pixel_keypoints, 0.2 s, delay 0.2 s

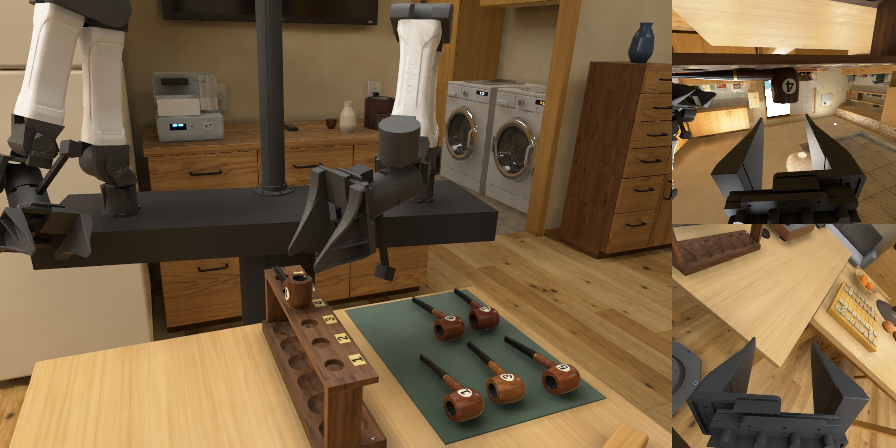R -401 36 733, 48 75 -45, -60 -10 -80, 75. L -37 44 671, -78 38 -50, 62 33 -71, 56. Camera 447, 2 -94 -35

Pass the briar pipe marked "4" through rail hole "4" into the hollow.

R208447500 L521475516490556510448526490
